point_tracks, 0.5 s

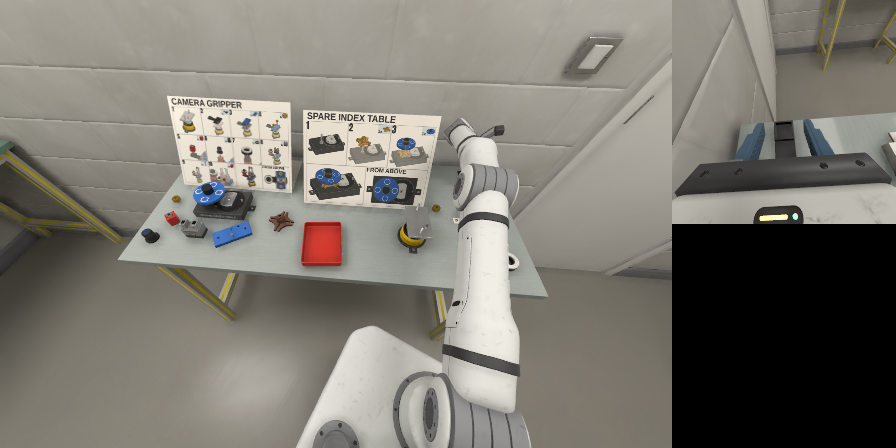R 571 -200 856, 79 43 44, -9 79 -60, 55. Base. Head 29 53. Camera 630, 0 -60 -80
0: (474.1, 149.8, 0.803)
1: (488.2, 161.8, 0.878)
2: (494.7, 175.3, 0.833)
base: (0.000, 0.000, 0.000)
head: (0.514, 0.922)

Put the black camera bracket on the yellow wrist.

0: (474.1, 154.6, 0.820)
1: (487.8, 165.6, 0.897)
2: (494.4, 179.7, 0.850)
